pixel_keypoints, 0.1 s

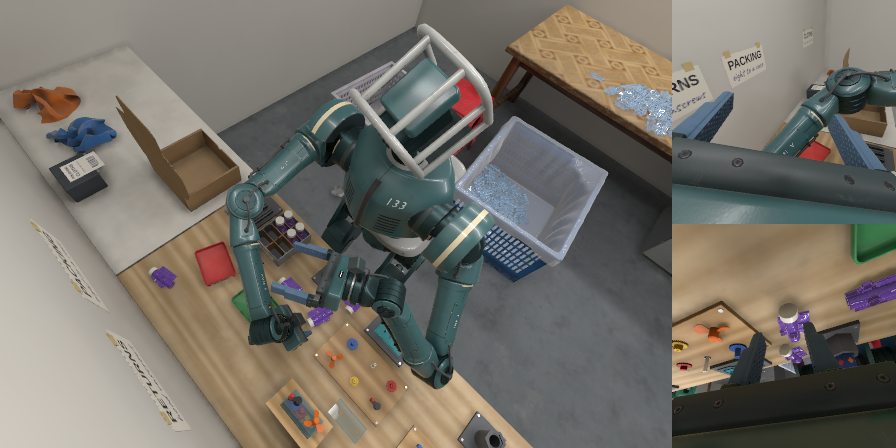R -96 291 1002, 32 22 92, -53 -77 37, 44. L -95 86 706, -95 -28 11, 26 -60 76, 110. Base. Camera 1098, 11 -48 -87

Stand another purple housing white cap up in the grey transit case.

R447652507472663507461634506 L509588500 B500500500
